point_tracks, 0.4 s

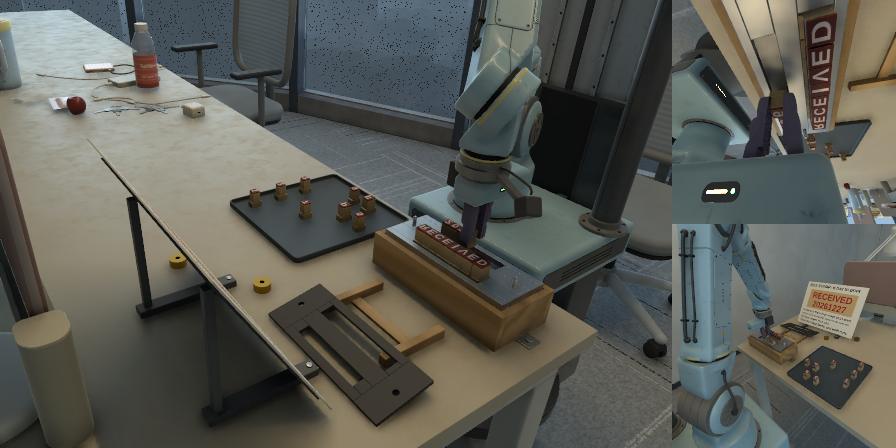R 184 11 752, -4 87 50, -81 26 -53, 13. Camera 1211, 5 -87 -49
0: (484.9, 149.7, 0.693)
1: (477.3, 228.0, 0.761)
2: (461.0, 234.5, 0.743)

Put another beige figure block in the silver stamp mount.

0: (482.7, 154.9, 0.696)
1: (474.5, 233.3, 0.762)
2: (461.2, 238.7, 0.748)
